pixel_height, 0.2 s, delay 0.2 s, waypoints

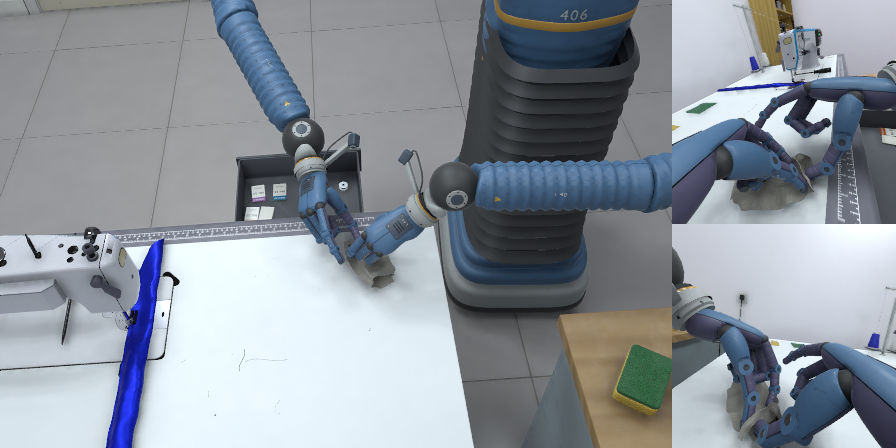R -30 1009 790, 51 67 -54, -34 -42 -84, 56, tips 15 4 142, 24 115 141, 6 34 80, -9 31 70. L -4 1024 795, -39 86 32, 72 7 69, 10, tips 18 -24 145, 15 -64 142, 6 -34 79, -9 -31 70. Camera 1148, -4 77 64, 100 5 0

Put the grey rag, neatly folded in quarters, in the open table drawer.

R347244133498500501505t490495500i500499500m500500500r500500501 L360246119500500500515t496514499i500496500m500500502r500500500
